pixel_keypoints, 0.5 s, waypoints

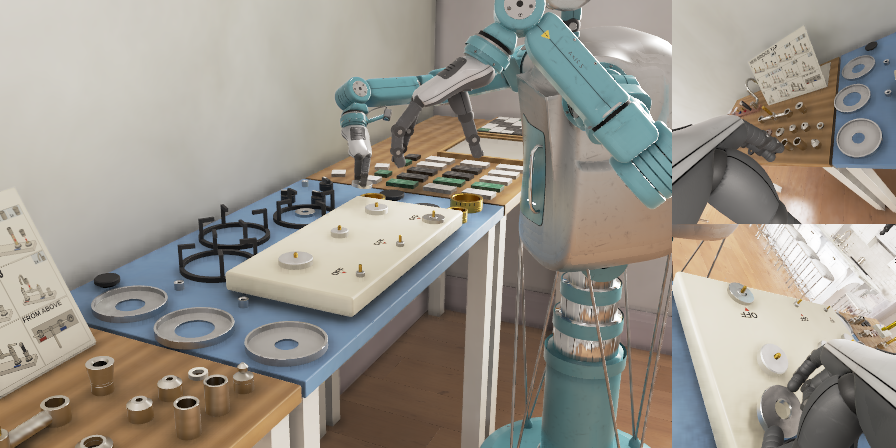R 61 -91 1920, 1 94 33, 4 33 -94, 27, tips 16 18 107, 16 76 108, 6 45 63. L 145 -100 1160, 2 94 33, 97 -9 22, 96, tips 15 12 123, 21 -106 124, 4 -106 125. Base. Camera 628, -2 -95 -33

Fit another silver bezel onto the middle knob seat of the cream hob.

R548389395547469394549475400t500503499i500495499m500500500 L602266500 B500500500
